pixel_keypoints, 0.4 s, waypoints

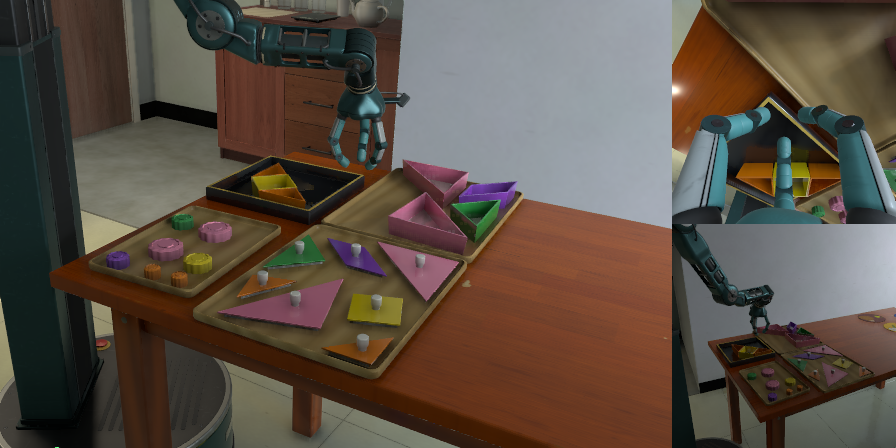R 47 -133 1446, -3 91 40, -22 39 -90, 40, tips 0 -28 153, 24 14 153, -24 14 152. Base. Camera 530, 4 -91 -40

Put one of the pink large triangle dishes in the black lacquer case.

R524317500524396502519410498i500500500m500500500 B508500500
